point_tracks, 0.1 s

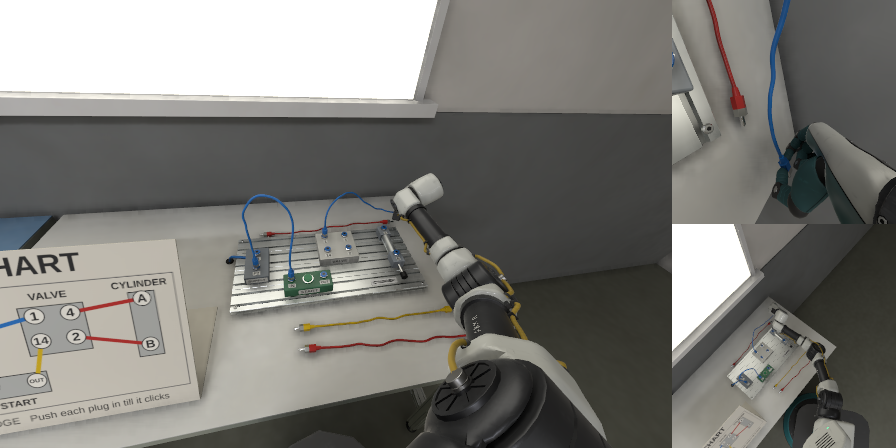R 277 -48 905, 48 48 73, -47 -57 68, 3, tips 18 33 106, 18 59 108, 6 44 69, -10 40 62, -21 40 56. Base. Head -41 36. Camera 565, 7 -76 -65
0: (403.8, 189.9, 0.817)
1: (415.5, 211.3, 0.897)
2: (411.1, 207.8, 0.913)
3: (0.018, 0.033, 0.106)
4: (0.018, 0.059, 0.108)
5: (0.006, 0.044, 0.069)
6: (-0.010, 0.040, 0.062)
7: (-0.021, 0.040, 0.056)
base: (0.000, 0.000, 0.000)
head: (-0.715, 0.620)

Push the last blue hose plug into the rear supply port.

0: (398.1, 181.1, 0.778)
1: (407.9, 206.6, 0.858)
2: (403.7, 203.8, 0.872)
3: (0.019, 0.044, 0.100)
4: (0.020, 0.048, 0.102)
5: (0.007, 0.044, 0.066)
6: (-0.010, 0.040, 0.059)
7: (-0.021, 0.040, 0.054)
